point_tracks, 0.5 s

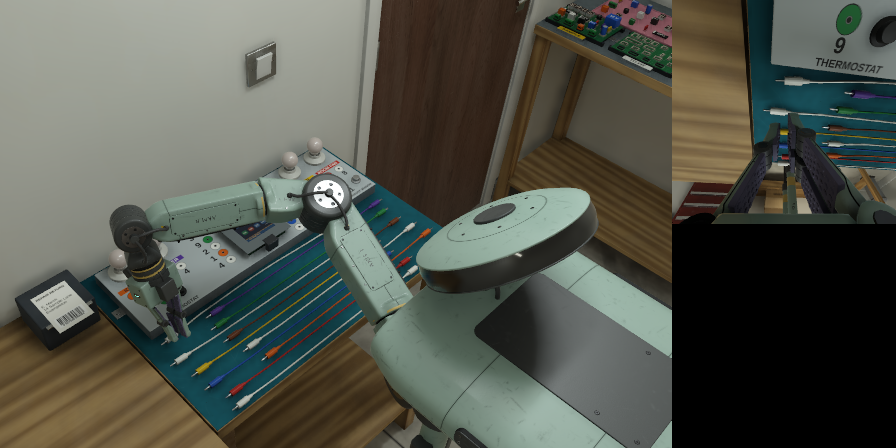R -316 209 1440, 21 82 54, 62 -53 57, 9. Base. Camera 2112, 5 -71 -70
0: (153.7, 281.8, 1.376)
1: (168.9, 333.6, 1.432)
2: (179.9, 324.5, 1.449)
base: (0.000, 0.000, 0.000)

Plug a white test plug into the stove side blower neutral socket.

0: (149.8, 284.3, 1.410)
1: (163.2, 336.3, 1.462)
2: (175.3, 328.2, 1.478)
